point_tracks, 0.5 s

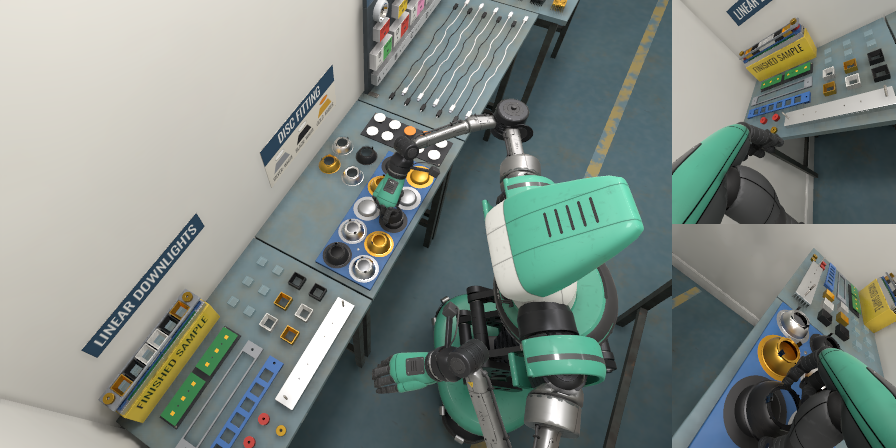R 172 -36 1465, 7 49 87, -52 76 -39, 41, tips 15 7 125, 15 81 125, 7 45 63, -10 42 56, -22 42 51. L 152 331 1046, 7 49 87, 100 -2 -7, 96, tips 15 12 123, 21 -106 124, 4 -106 125, -13 -107 122, -28 -104 102. Base. Camera 1318, -7 -49 -87
0: (391.5, 190.3, 1.360)
1: (394.6, 204.3, 1.476)
2: (385.3, 218.9, 1.453)
3: (0.015, 0.007, 0.125)
4: (0.015, 0.081, 0.125)
5: (0.007, 0.045, 0.063)
6: (-0.010, 0.042, 0.056)
7: (-0.022, 0.042, 0.051)
10: (406.8, 358.3, 0.942)
11: (429.6, 371.5, 1.042)
12: (377.2, 371.2, 1.050)
13: (0.015, 0.012, 0.123)
14: (0.021, -0.106, 0.124)
15: (0.004, -0.106, 0.125)
16: (-0.013, -0.107, 0.122)
17: (-0.028, -0.104, 0.102)
base: (0.000, 0.000, 0.000)

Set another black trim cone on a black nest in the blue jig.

0: (394.2, 192.7, 1.361)
1: (396.1, 208.2, 1.475)
2: (389.4, 219.3, 1.457)
3: (0.015, 0.017, 0.124)
4: (0.016, 0.070, 0.125)
6: (-0.010, 0.043, 0.056)
7: (-0.021, 0.042, 0.051)
10: (406.7, 358.3, 0.942)
11: (429.5, 371.5, 1.042)
12: (377.1, 371.3, 1.050)
